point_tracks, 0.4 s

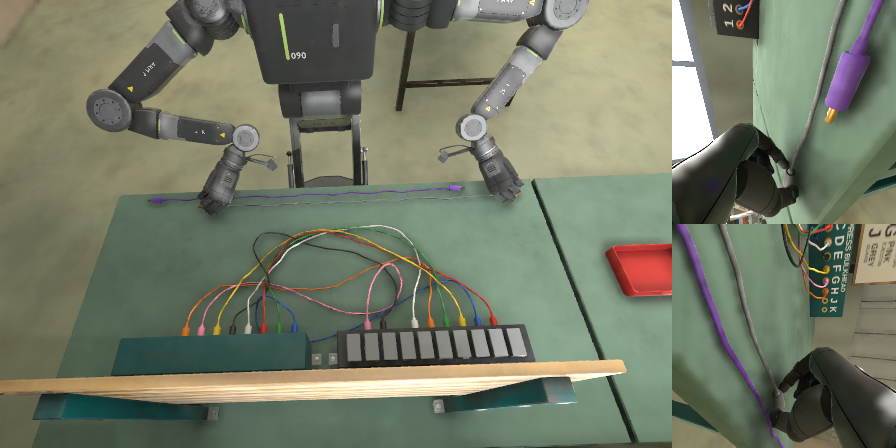R -354 -54 963, -70 40 60, 4 85 -52, 11, tips 14 28 124, 15 66 126, 7 43 74, -10 41 66, -22 39 59. L 481 -85 952, 74 36 57, 1 -86 51, 12, tips 14 -28 125, 15 -65 125, 6 -44 74, -10 -40 66, -22 -39 60. Base. Camera 809, -3 -50 -87
0: (231.1, 184.1, 0.891)
1: (209.9, 199.3, 0.971)
2: (208.3, 208.5, 0.955)
3: (0.014, 0.028, 0.124)
4: (0.015, 0.066, 0.126)
5: (0.007, 0.043, 0.074)
6: (-0.010, 0.041, 0.066)
7: (-0.022, 0.039, 0.059)
10: (486.8, 173.5, 0.884)
11: (506.2, 187.8, 0.961)
12: (509.0, 197.0, 0.944)
13: (0.014, -0.028, 0.125)
14: (0.015, -0.065, 0.125)
15: (0.006, -0.044, 0.074)
16: (-0.010, -0.040, 0.066)
17: (-0.022, -0.039, 0.060)
base: (0.000, 0.000, 0.000)

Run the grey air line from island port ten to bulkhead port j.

0: (230.9, 184.4, 0.892)
1: (209.5, 201.3, 0.969)
2: (208.4, 207.2, 0.958)
3: (0.015, 0.035, 0.124)
4: (0.016, 0.055, 0.125)
5: (0.006, 0.043, 0.074)
7: (-0.021, 0.039, 0.060)
10: (486.8, 173.5, 0.885)
11: (506.6, 189.5, 0.959)
12: (508.4, 195.5, 0.949)
13: (0.015, -0.038, 0.125)
14: (0.015, -0.057, 0.126)
16: (-0.010, -0.041, 0.066)
17: (-0.021, -0.039, 0.059)
